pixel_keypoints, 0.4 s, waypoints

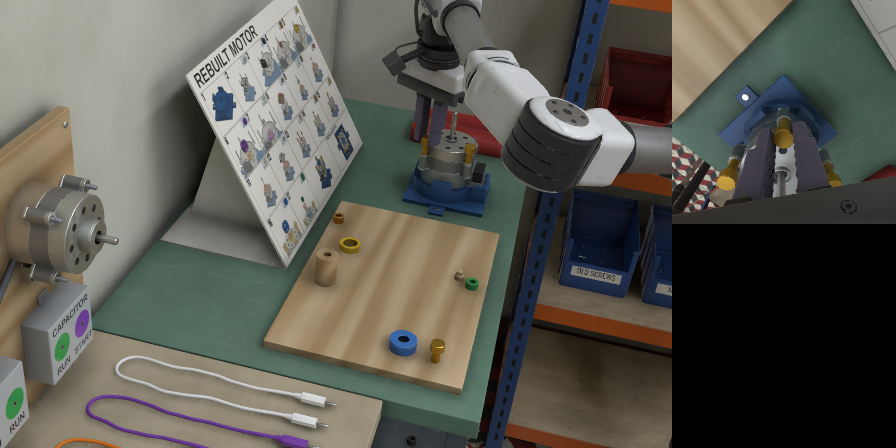R 143 -139 1434, -8 85 53, -71 -42 56, 17. Camera 737, 8 -85 -53

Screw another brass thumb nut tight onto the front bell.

R600259500589372498590360502
